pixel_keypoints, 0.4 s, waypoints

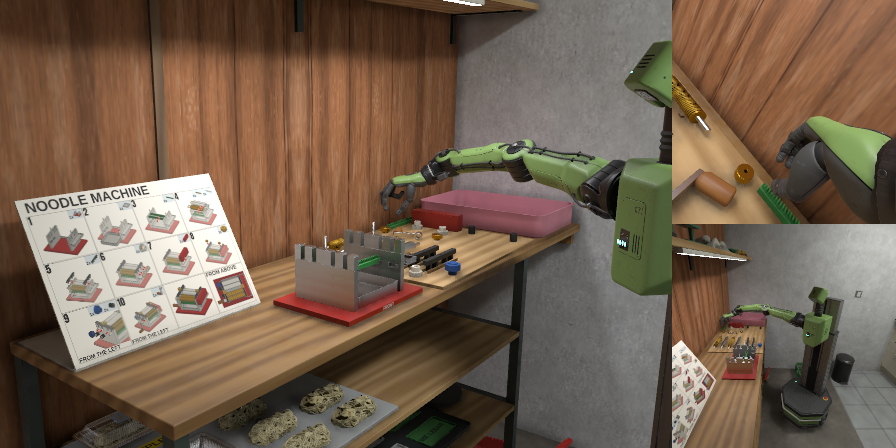R 173 -46 2012, -36 90 25, -91 -40 14, 24, tips 15 28 125, 24 66 125, 6 66 125, -10 41 65. Base. Camera 469, 0 -98 -22

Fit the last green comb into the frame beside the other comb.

R573391513570450512555442521t500500500i500500500m500500500r500500500 B500500500
